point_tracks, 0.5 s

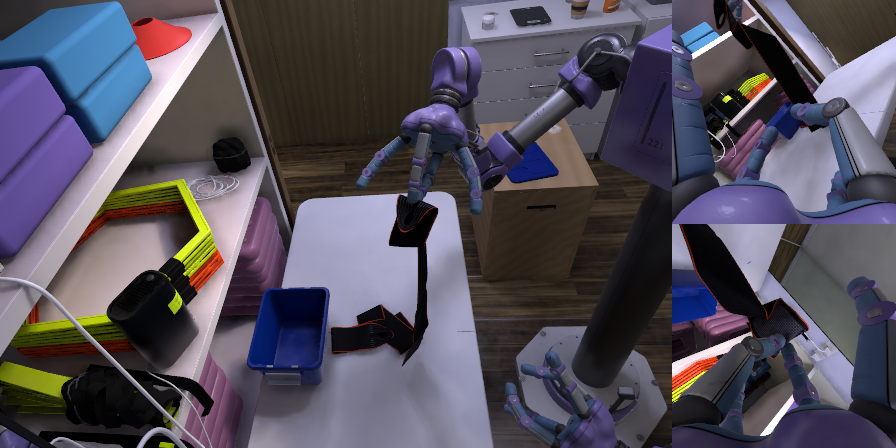R 153 -57 860, -32 94 -13, -40 -26 -88, 0, tips 0 -11 181, 116 0 177, -1 8 183, -116 0 177. L 374 318 904, -69 -54 48, 72 -55 41, 34, tips 0 27 179, 145 0 159, 0 -26 179, -145 0 159. Camera 1140, -15 -71 -69
0: (433.1, 136.7, 0.876)
1: (416.1, 195.2, 0.869)
2: (413.6, 191.8, 0.851)
3: (0.000, -0.011, 0.181)
4: (0.116, 0.000, 0.177)
5: (-0.001, 0.008, 0.183)
6: (-0.116, 0.000, 0.177)
10: (576.4, 425.3, 0.847)
11: (527.4, 371.0, 0.915)
12: (512.7, 389.5, 0.893)
13: (0.000, 0.027, 0.179)
14: (0.145, 0.000, 0.159)
15: (0.000, -0.026, 0.179)
16: (-0.145, 0.000, 0.159)

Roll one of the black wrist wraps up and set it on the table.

0: (459.6, 156.1, 0.829)
1: (442.3, 217.5, 0.815)
2: (440.7, 213.9, 0.797)
3: (0.000, 0.015, 0.164)
4: (0.116, 0.000, 0.176)
5: (0.000, -0.030, 0.157)
6: (-0.116, 0.000, 0.176)
10: (576.6, 425.4, 0.846)
11: (527.6, 371.0, 0.915)
12: (512.8, 389.7, 0.893)
14: (0.147, 0.000, 0.157)
15: (0.000, -0.027, 0.179)
16: (-0.147, 0.000, 0.157)
